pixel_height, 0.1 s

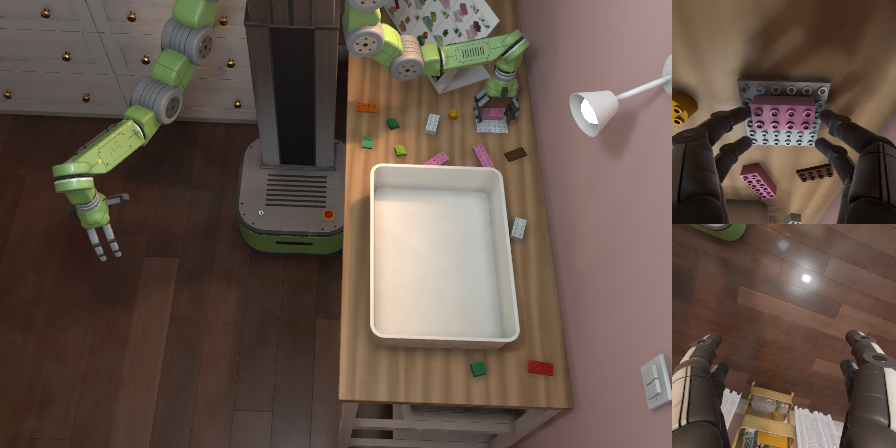R -548 1490 780, 0 100 0, 32 0 -95, 126, tips 18 -74 147, 18 74 147, -18 74 147, -18 -74 147. L 531 1618 1268, -1 98 -21, 100 0 -1, 74, tips 18 45 147, 18 -45 146, -18 -44 146, -18 45 147. Base. Camera 1648, 2 88 48, 100 -3 0

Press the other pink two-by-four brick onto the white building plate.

R105230158500500500500t500500500i500500500m500500500r500500500 L492114030500500500499t500500500i500500500m500500500r500500500 B500500500
